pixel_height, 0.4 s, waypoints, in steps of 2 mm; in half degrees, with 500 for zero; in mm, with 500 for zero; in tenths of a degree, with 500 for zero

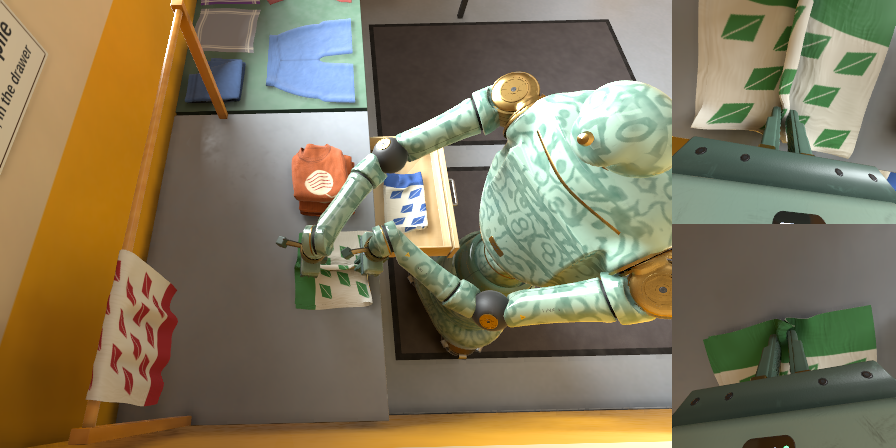R -101 1077 351, -24 97 -1, 0 1 100, 13. L 57 1076 354, -30 95 -1, -1 1 100, 11. Base. Camera 1896, -1 91 41, 100 1 0

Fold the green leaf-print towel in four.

R303262426500500500494 L359261426500500501489 B500500500
